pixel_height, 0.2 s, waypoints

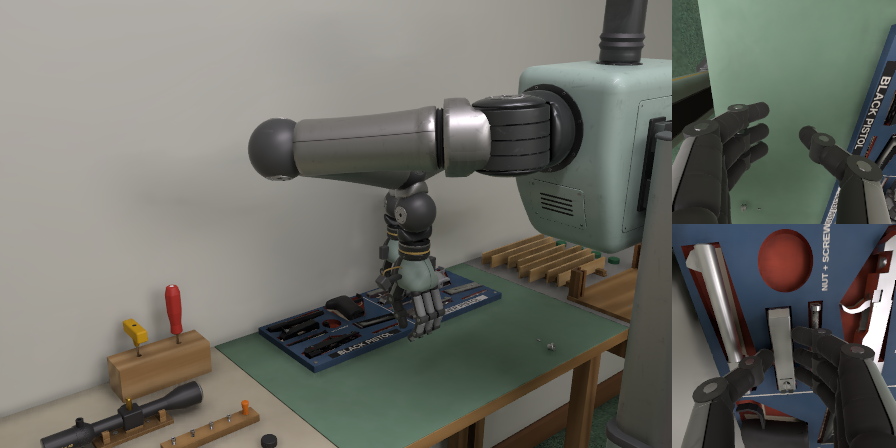R 153 703 1561, 0 100 0, 60 -1 -80, 18, tips 0 -19 145, 23 17 147, 0 17 147, -23 17 147. L 146 604 1179, 0 100 0, -61 0 79, 29, tips 0 24 145, 23 -23 146, 0 -23 147, -23 -23 147. Base. Camera 739, 0 32 95, 100 0 0

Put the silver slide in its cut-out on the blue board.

R396287044499501501504t500497500i500504500m500504500r500504500 L411324135500499500501t500500500i500500500m500500500r500500500 B500500500
